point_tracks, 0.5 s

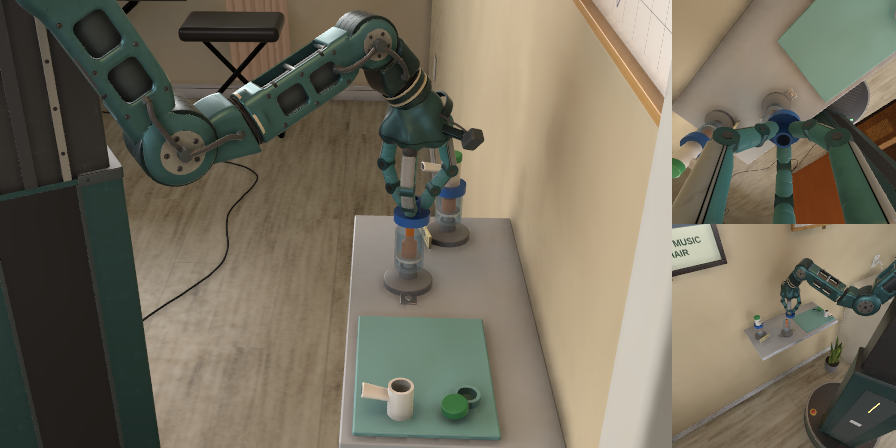R 105 -31 1192, 0 87 50, -96 14 -23, 16, tips 0 -16 152, 13 8 151, -15 9 152. Base. Camera 702, -1 -87 -49
0: (415.5, 118.0, 1.132)
1: (424.5, 198.2, 1.196)
2: (399.3, 201.6, 1.188)
3: (0.000, -0.016, 0.152)
4: (0.013, 0.008, 0.151)
5: (-0.015, 0.009, 0.152)
base: (0.000, 0.000, 0.000)

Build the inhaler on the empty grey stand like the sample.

0: (412.6, 125.1, 1.163)
1: (416.4, 203.2, 1.226)
2: (402.2, 205.7, 1.220)
3: (0.000, -0.004, 0.146)
4: (-0.002, -0.001, 0.142)
5: (0.002, -0.001, 0.143)
base: (0.000, 0.000, 0.001)
